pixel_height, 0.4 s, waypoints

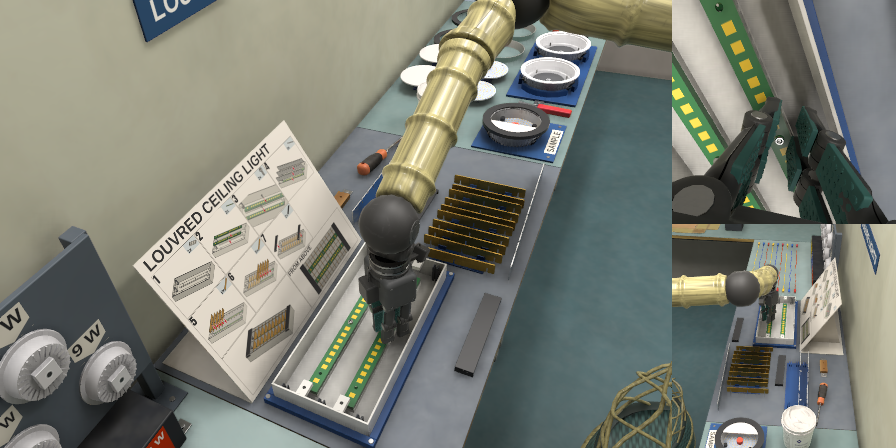R 34 774 610, 0 100 0, 42 0 -91, 17. Camera 812, -5 66 75, 100 8 0

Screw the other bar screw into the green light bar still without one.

R390325036501500501484
